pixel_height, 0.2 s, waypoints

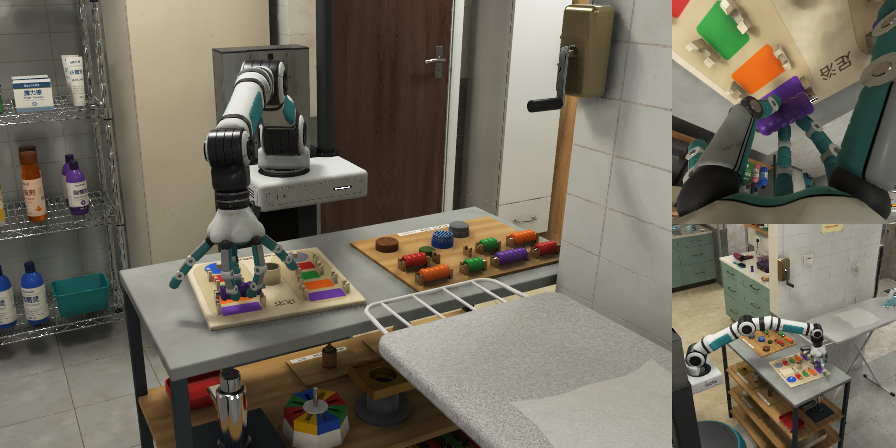R -176 541 1152, 5 99 -13, 36 -14 -92, 30, tips 0 -20 151, 112 -37 129, 13 20 149, -14 20 150, -112 -37 129. Base. Camera 598, 0 34 94, 100 0 0

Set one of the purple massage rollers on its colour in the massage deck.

R239292043500500500485t500505498i500500500m499497498r501496499l500500500 B500500500
